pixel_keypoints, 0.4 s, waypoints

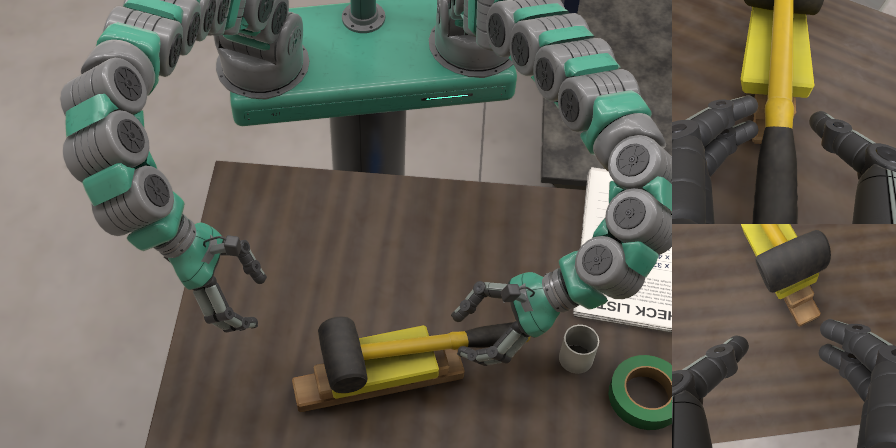R -122 106 1533, 59 56 58, -22 80 -56, 60, tips 0 -39 145, 12 38 146, -12 38 146. L 194 162 1603, -78 42 47, -17 -86 48, 43, tips 0 30 145, 12 -30 146, -12 -30 146. Camera 1499, -4 -58 -82

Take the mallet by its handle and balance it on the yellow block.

R358539500422572501406646499t500500499i500500500m500500500 L697549467622572476641652467t500513500i500487500m500487500
